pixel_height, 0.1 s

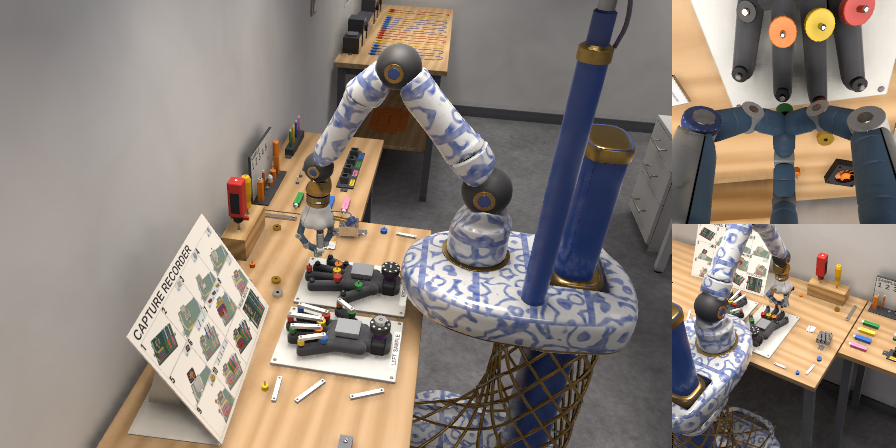R -27 931 1329, -1 100 0, -75 -1 -66, 0, tips 0 -7 132, 7 4 132, -6 4 132. Base. Camera 1013, 1 54 84, 100 -3 0

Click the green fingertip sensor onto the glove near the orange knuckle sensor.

R317251081500499499504t500513490i483490483m517490483
